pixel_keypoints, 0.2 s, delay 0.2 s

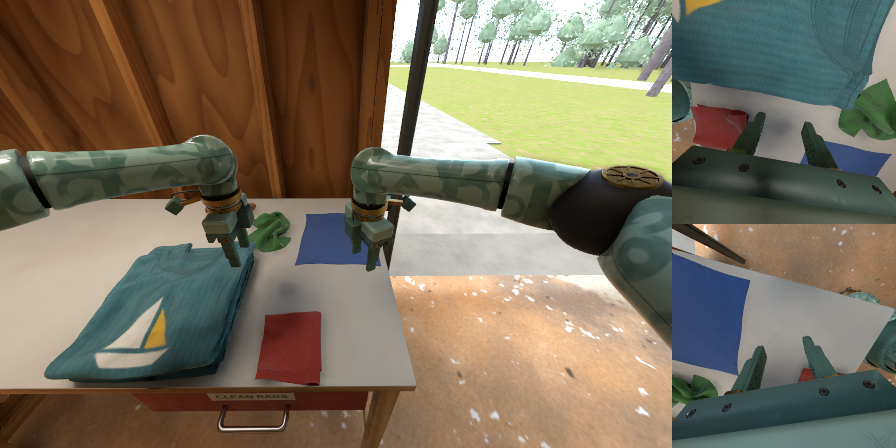R 63 75 545, -1 80 60, 46 54 -71, 52. L -214 62 530, -1 81 59, 0 -59 81, 52. Base. Head 0 36. Camera 1319, 0 -81 -58

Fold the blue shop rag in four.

R545483533533530533544562528 L427481547439529542433561548
